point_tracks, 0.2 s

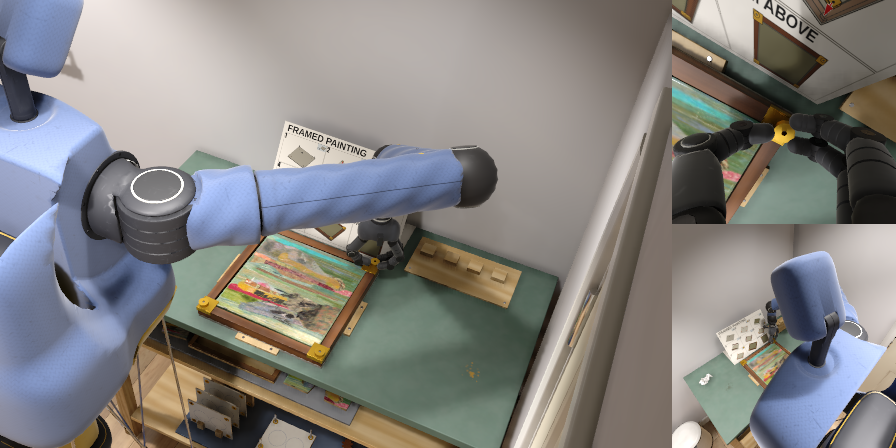R 106 110 2080, -5 71 70, 100 2 4, 15, tips 0 -22 158, 15 15 160, -15 15 160. Base. Camera 1571, 5 -72 -70
0: (377.5, 232.2, 1.996)
1: (367.4, 263.0, 2.079)
2: (380.1, 263.2, 2.081)
3: (0.000, -0.022, 0.158)
4: (0.015, 0.015, 0.160)
5: (-0.015, 0.015, 0.160)
base: (0.000, 0.000, 0.000)

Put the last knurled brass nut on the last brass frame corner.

0: (377.3, 232.9, 1.998)
1: (369.8, 263.7, 2.081)
2: (377.2, 263.9, 2.082)
3: (0.000, -0.018, 0.156)
4: (0.015, 0.010, 0.157)
5: (-0.015, 0.012, 0.158)
